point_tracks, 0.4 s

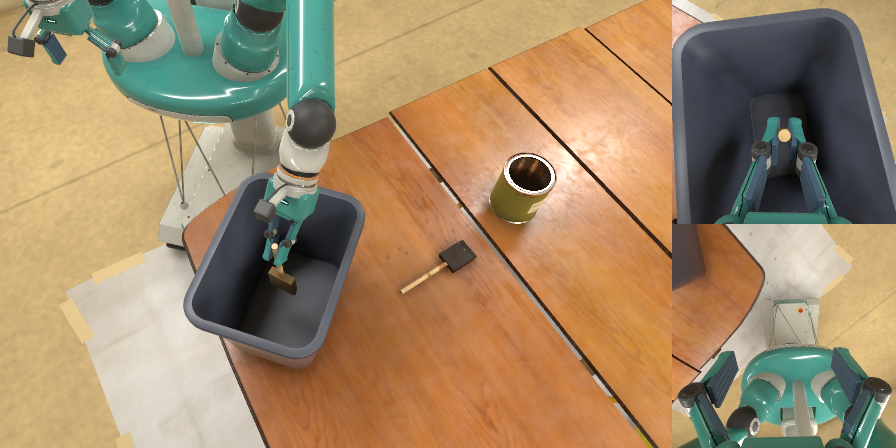R -401 -259 849, 0 48 88, -97 -21 12, 96. L -100 48 867, -28 84 47, -88 -42 24, 9. Camera 1796, 0 -48 -88
0: (55.1, 1.6, 0.744)
1: (122.7, 70.5, 0.843)
2: (57.7, 58.5, 0.856)
10: (292.1, 189.6, 0.810)
11: (267.9, 248.1, 0.870)
12: (282.6, 255.7, 0.864)

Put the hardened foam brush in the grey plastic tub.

0: (55.3, 1.4, 0.744)
1: (122.8, 70.4, 0.843)
2: (57.8, 58.3, 0.856)
10: (292.2, 190.8, 0.814)
11: (270.4, 250.3, 0.873)
12: (280.5, 255.4, 0.868)
